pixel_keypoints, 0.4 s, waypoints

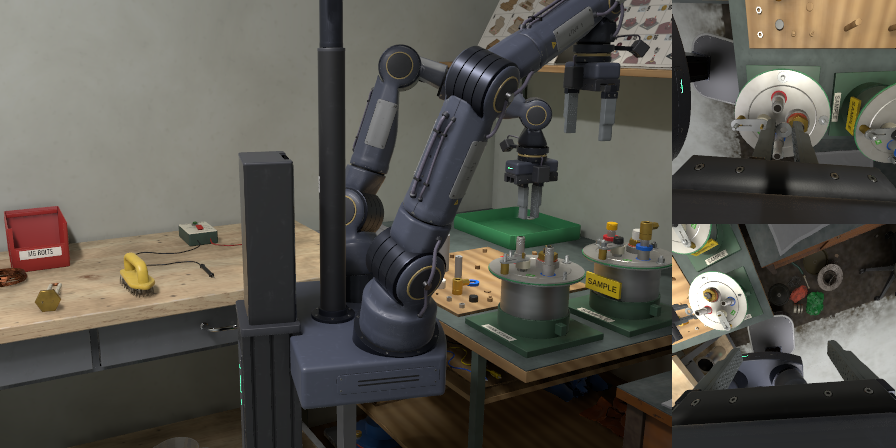R 456 -171 1312, 1 97 24, 20 24 -95, 110. L 437 -25 1635, 1 97 25, 93 -10 36, 21. Base. Camera 655, -1 -97 -25

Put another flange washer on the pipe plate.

R753258500 L727434443728515440719516447 B500500500
